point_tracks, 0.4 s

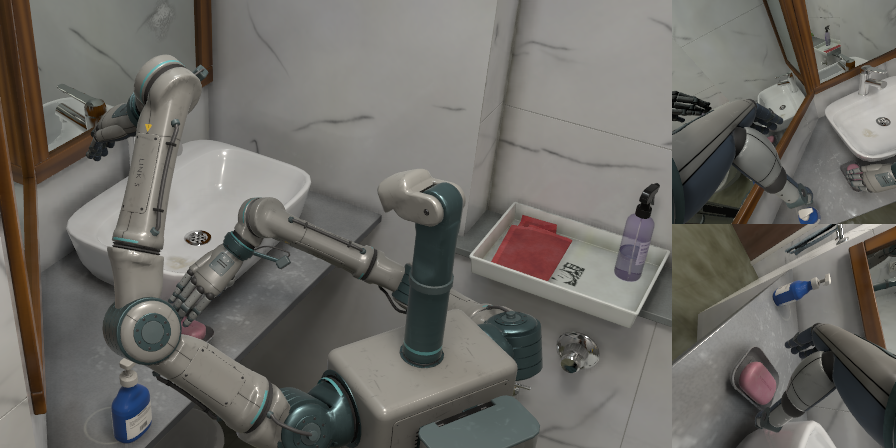R -267 163 1925, -44 61 66, -49 45 -74, 93, tips 15 -10 122, 21 103 119, 4 105 123, -13 105 119, -28 102 98. L -319 -109 1552, 2 65 76, 89 32 -31, 93, tips 15 10 122, 21 -103 119, 4 -105 123, -13 -106 119, -28 -102 98. Camera 1292, 5 -84 -54
0: (222.1, 270.0, 1.846)
1: (217.1, 290.6, 1.967)
2: (183.0, 320.0, 1.883)
3: (0.015, -0.010, 0.122)
4: (0.021, 0.103, 0.119)
5: (0.004, 0.105, 0.123)
6: (-0.013, 0.105, 0.119)
7: (-0.028, 0.102, 0.098)
10: (120.9, 98.4, 1.461)
11: (165.0, 165.6, 1.534)
12: (106.2, 144.2, 1.569)
13: (0.015, 0.010, 0.122)
14: (0.021, -0.103, 0.119)
15: (0.004, -0.105, 0.123)
16: (-0.013, -0.106, 0.119)
17: (-0.028, -0.102, 0.098)

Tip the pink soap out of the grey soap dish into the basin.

0: (220.9, 275.6, 1.845)
1: (214.2, 295.8, 1.966)
2: (181.3, 325.7, 1.881)
10: (121.1, 98.3, 1.461)
11: (165.2, 165.4, 1.534)
12: (106.4, 144.1, 1.569)
